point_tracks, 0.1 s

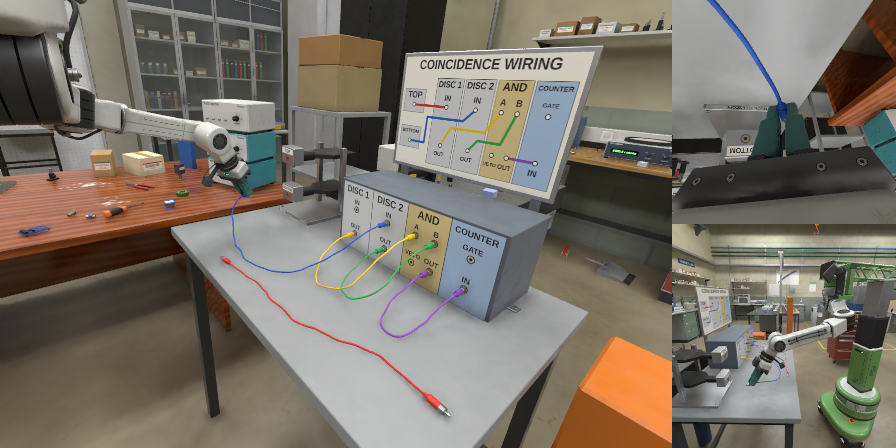R -300 -107 1115, 21 60 77, -89 -21 41, 11. Base. Camera 457, 5 -92 -39
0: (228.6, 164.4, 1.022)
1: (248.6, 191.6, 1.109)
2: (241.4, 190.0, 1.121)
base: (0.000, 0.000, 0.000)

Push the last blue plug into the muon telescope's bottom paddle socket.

0: (231.6, 162.2, 1.039)
1: (251.9, 189.7, 1.121)
2: (248.0, 188.4, 1.132)
